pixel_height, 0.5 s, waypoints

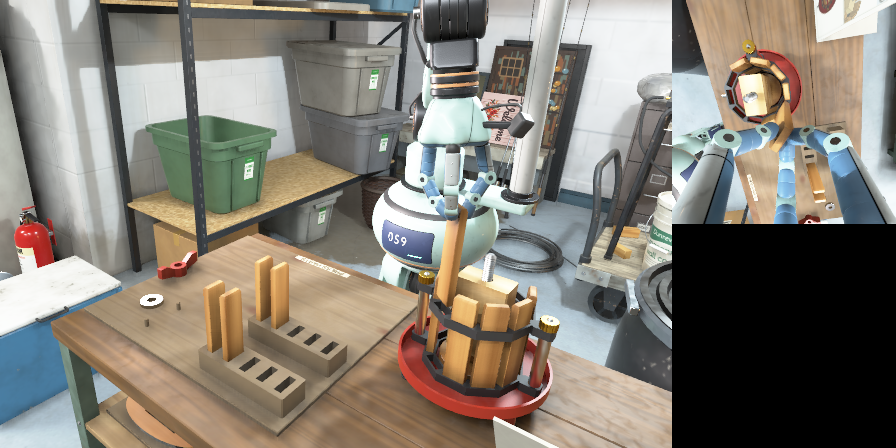R 170 240 621, 11 99 -11, -96 8 -25, 7, tips 0 -15 146, 6 8 143, -7 8 143. Base. Camera 549, 2 39 92, 100 -4 0

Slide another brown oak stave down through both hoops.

R446255239501497499493t500515493i491491493m509491493 B500500500
